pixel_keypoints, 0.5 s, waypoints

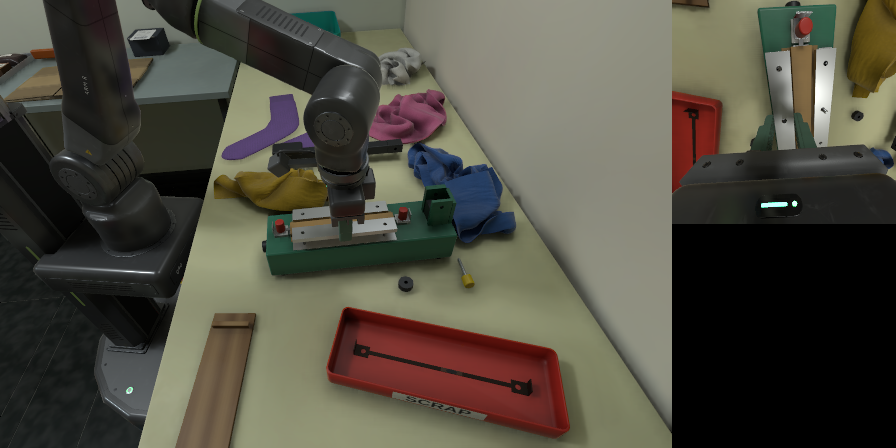R 13 3 598, 3 60 80, -11 -79 60, 28. Base. Camera 529, -4 -71 -71

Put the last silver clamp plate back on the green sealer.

R507441526509528524506498519 B500501500
